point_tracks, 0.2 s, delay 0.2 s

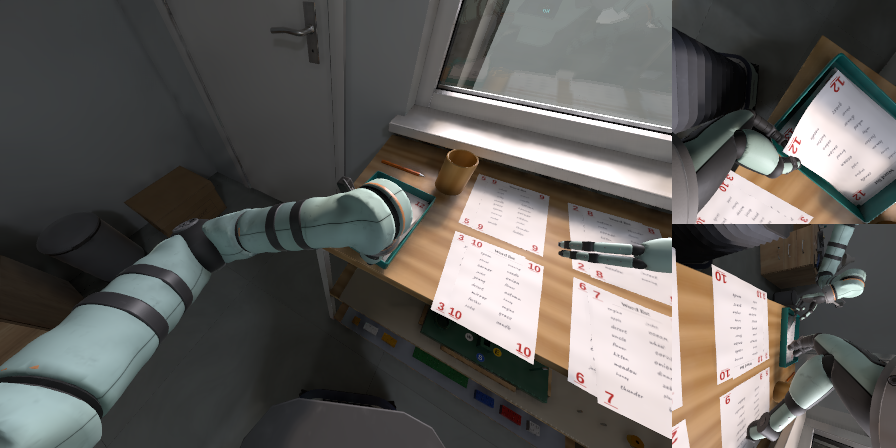R 422 46 351, 9 3 100, -99 -6 9, 81, tips 13 -19 98, 18 98 100, 3 98 100. L 102 29 457, 57 -21 80, 32 -84 -45, 7, tips 12 -26 105, 13 -54 105, 5 -37 61. Base. Head 6 36. Camera 452, -3 -60 -80
0: (731.5, 263.9, 0.232)
1: (639.7, 254.7, 0.347)
2: (568.8, 249.9, 0.356)
3: (0.013, -0.019, 0.098)
4: (0.018, 0.098, 0.100)
5: (0.003, 0.098, 0.100)
10: (356.2, 256.4, 0.361)
11: (387.9, 231.6, 0.451)
12: (382.4, 242.2, 0.463)
13: (0.012, -0.026, 0.105)
14: (0.013, -0.054, 0.105)
15: (0.005, -0.037, 0.061)
base: (0.000, 0.000, 0.000)
head: (0.107, 0.628)

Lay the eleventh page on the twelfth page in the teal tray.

0: (731.4, 263.8, 0.232)
1: (639.6, 254.6, 0.347)
2: (568.7, 249.8, 0.356)
3: (0.013, -0.019, 0.099)
4: (0.017, 0.097, 0.100)
10: (350.3, 259.2, 0.342)
11: (385.0, 232.1, 0.431)
12: (378.6, 244.6, 0.445)
13: (0.012, -0.023, 0.105)
14: (0.013, -0.056, 0.106)
15: (0.006, -0.037, 0.062)
